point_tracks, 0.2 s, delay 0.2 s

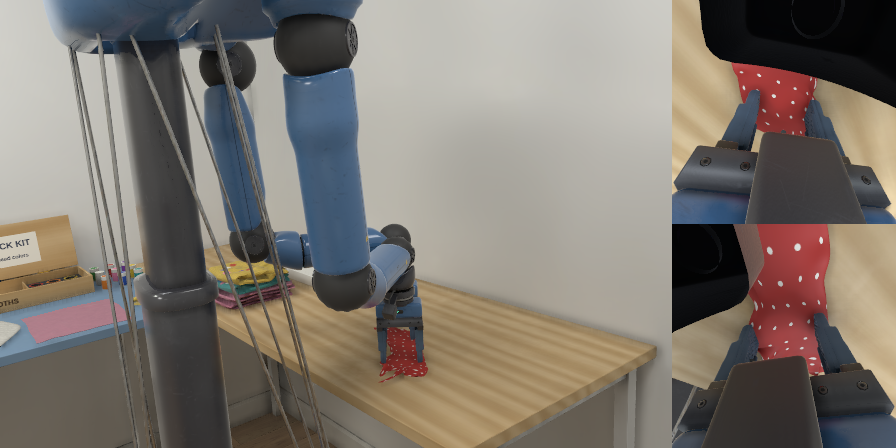R 140 281 1333, 8 97 21, 99 -5 -12, 66. L 146 255 1455, 6 98 21, -99 4 12, 53. Base. Camera 1368, -7 -98 -20
0: (397.5, 301.1, 1.308)
1: (380.5, 354.8, 1.338)
2: (420.8, 353.8, 1.328)
10: (395.3, 283.0, 1.430)
11: (381.9, 332.4, 1.460)
12: (413.4, 331.9, 1.451)
base: (0.000, 0.000, 0.000)

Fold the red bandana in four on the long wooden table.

0: (398.5, 304.6, 1.308)
1: (380.1, 358.2, 1.338)
2: (421.8, 357.6, 1.327)
10: (396.5, 285.4, 1.432)
11: (382.4, 334.7, 1.462)
12: (415.2, 334.2, 1.452)
